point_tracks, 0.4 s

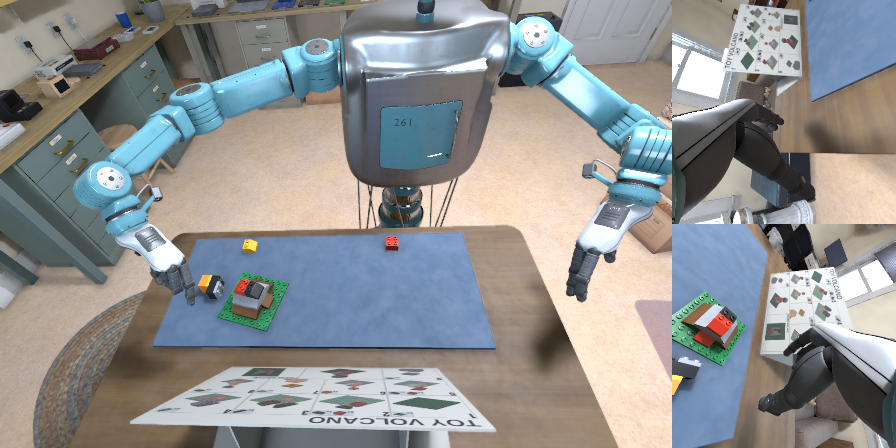R -313 126 625, -6 83 55, 85 34 -41, 51, tips 15 2 124, 15 92 126, 6 43 74. L 464 90 583, 28 83 49, 81 -48 34, 96, tips 15 12 123, 21 -106 124, 4 -106 125. Base. Camera 685, -9 -67 -73
0: (159.0, 238.0, 0.559)
1: (162.1, 280.5, 0.640)
2: (185.7, 295.8, 0.611)
3: (0.015, 0.002, 0.124)
4: (0.015, 0.092, 0.126)
5: (0.006, 0.043, 0.074)
10: (599.9, 217.3, 0.524)
11: (608.9, 256.5, 0.602)
12: (574.2, 290.5, 0.563)
13: (0.015, 0.012, 0.123)
14: (0.021, -0.106, 0.124)
15: (0.004, -0.106, 0.125)
base: (0.000, 0.000, 0.000)

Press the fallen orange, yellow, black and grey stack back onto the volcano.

0: (151.6, 241.5, 0.561)
1: (151.9, 284.2, 0.638)
2: (173.8, 301.4, 0.607)
5: (0.007, 0.043, 0.075)
10: (600.0, 217.4, 0.524)
11: (609.0, 256.5, 0.602)
12: (574.3, 290.6, 0.562)
